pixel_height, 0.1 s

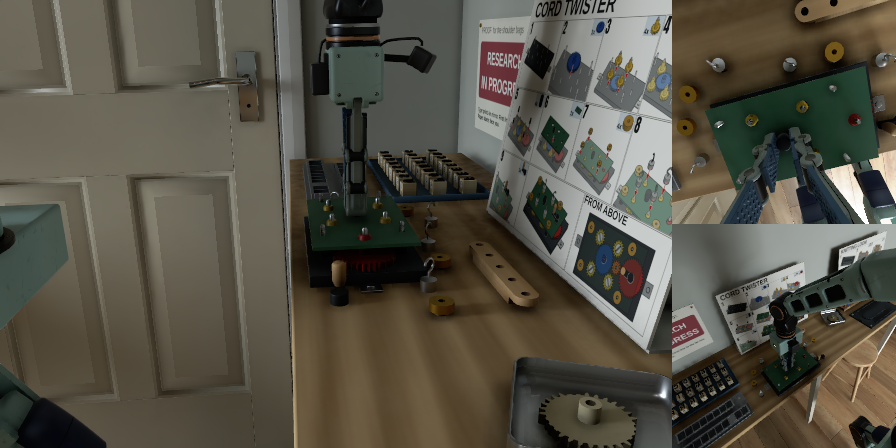R 19 196 732, 0 100 1, 7 1 -100, 16. Base. Camera 261, -1 30 95, 100 2 0

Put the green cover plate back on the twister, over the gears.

R354195065500500500513
